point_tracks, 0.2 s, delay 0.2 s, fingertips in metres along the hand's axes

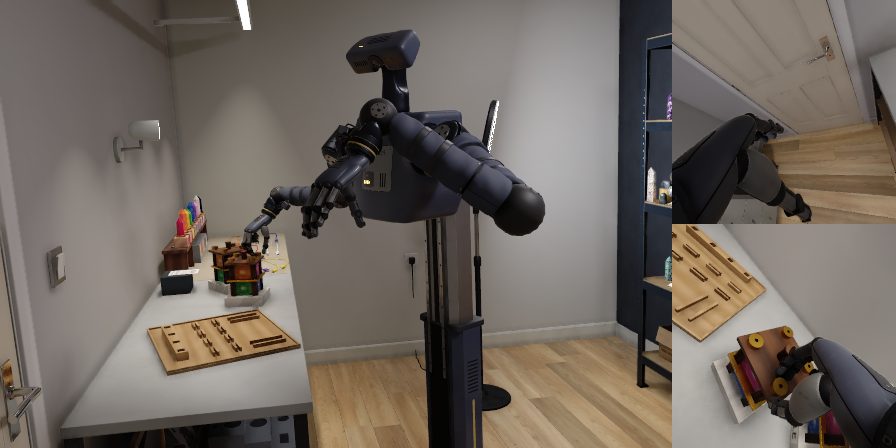R -288 100 2309, 4 99 15, -89 10 -45, 30, tips 15 24 124, 24 69 126, 6 69 125, -10 40 66, -22 39 59. L -3 4 1178, 7 99 16, 84 -14 52, 96, tips 15 12 123, 21 -106 124, 4 -106 125, -13 -107 122, -28 -104 102. Base. Camera 625, -6 -99 -16
0: (254.8, 218.0, 2.291)
1: (263.0, 249.5, 2.320)
2: (250.3, 251.1, 2.298)
3 thumb: (0.015, 0.024, 0.124)
4 index: (0.024, 0.069, 0.126)
5 middle: (0.006, 0.069, 0.125)
6 ring: (-0.010, 0.040, 0.066)
7 little: (-0.022, 0.039, 0.059)
10: (329.3, 160.9, 1.159)
11: (359.0, 220.8, 1.209)
12: (306.8, 229.5, 1.148)
13 thumb: (0.015, 0.012, 0.123)
14 index: (0.021, -0.106, 0.124)
15 middle: (0.004, -0.106, 0.125)
16 ring: (-0.013, -0.107, 0.122)
17 little: (-0.028, -0.104, 0.102)
base: (0.000, 0.000, 0.000)

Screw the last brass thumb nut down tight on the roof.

0: (254.5, 218.1, 2.290)
1: (262.3, 249.6, 2.319)
2: (250.9, 251.2, 2.299)
3 thumb: (0.015, 0.029, 0.124)
4 index: (0.024, 0.064, 0.126)
5 middle: (0.006, 0.064, 0.125)
6 ring: (-0.010, 0.041, 0.066)
10: (329.8, 160.8, 1.159)
11: (359.4, 220.7, 1.208)
12: (307.3, 229.5, 1.148)
